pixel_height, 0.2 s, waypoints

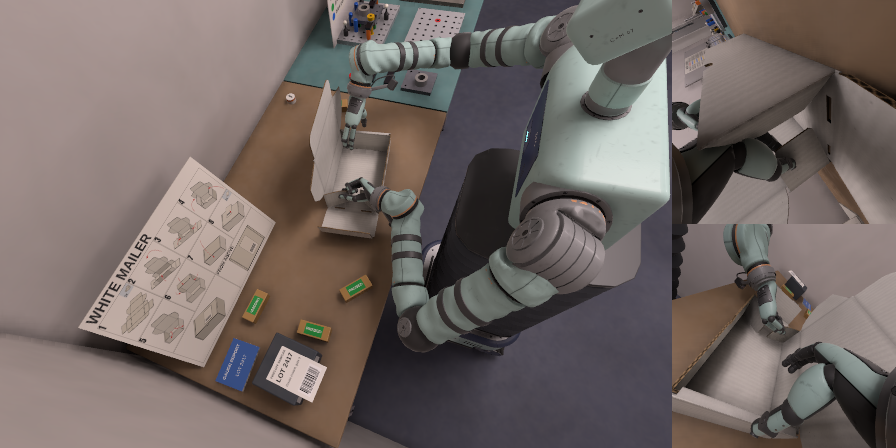R -32 794 673, 1 100 0, -50 1 -87, 75, tips 13 -5 104, 18 83 105, 4 83 105. L -82 841 503, -94 35 -3, 1 -5 -100, 0, tips 13 -39 103, 13 -48 106, 5 -38 53. Base. Camera 896, -10 89 44, 99 12 0

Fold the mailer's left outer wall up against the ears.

R353144100500534500499t500500500i500500500m500499500 L340195052500500500500t505467478i509539472m500500500 B500500500
